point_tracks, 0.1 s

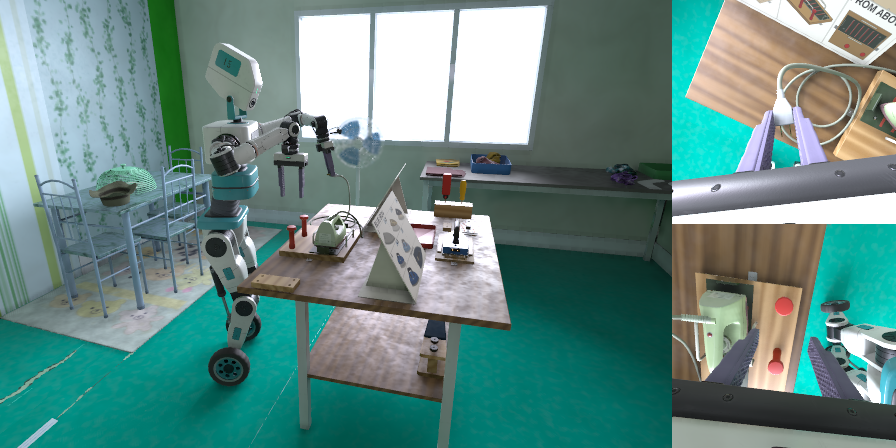R -178 -121 1707, 0 95 32, -96 -9 27, 70. L -22 -258 2140, 21 92 32, 32 24 -92, 26. Base. Camera 679, 0 -95 -32
0: (290.0, 163.7, 1.669)
1: (301.5, 193.8, 1.696)
2: (280.9, 192.3, 1.719)
10: (325.4, 149.0, 2.102)
11: (332.0, 172.8, 2.119)
12: (329.2, 171.6, 2.162)
base: (0.000, 0.000, 0.000)

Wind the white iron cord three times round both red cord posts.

0: (289.9, 163.6, 1.669)
1: (301.3, 193.8, 1.695)
2: (280.7, 192.3, 1.719)
10: (324.1, 144.0, 2.104)
11: (330.5, 167.7, 2.118)
12: (330.3, 166.7, 2.154)
